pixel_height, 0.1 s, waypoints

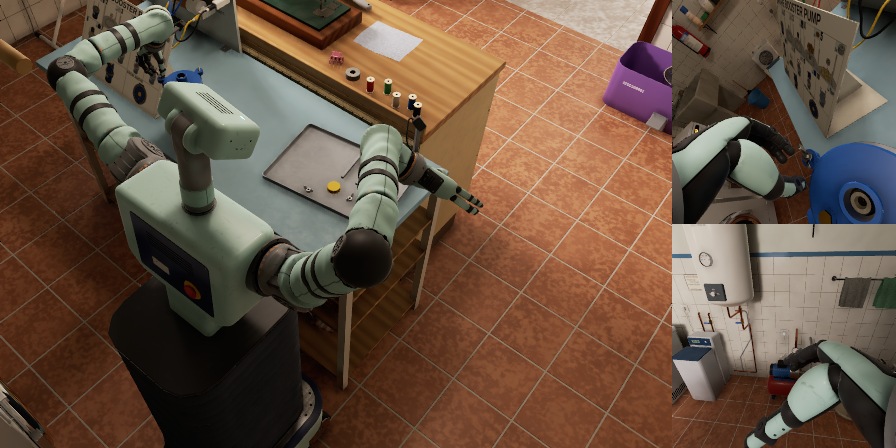R 258 959 838, 58 71 40, 59 -2 -81, 81, tips 13 -10 103, 18 89 104, 3 90 105. L -504 1181 1480, 17 98 -8, 88 -19 -44, 25, tips 12 -20 105, 20 -58 105, 6 -58 105. Base. Camera 1438, 1 79 62, 100 -1 0

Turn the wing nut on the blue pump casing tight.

R459190480500500500500i500500500 L157074248500485502499t500500500i500500500m499500500 B500500500
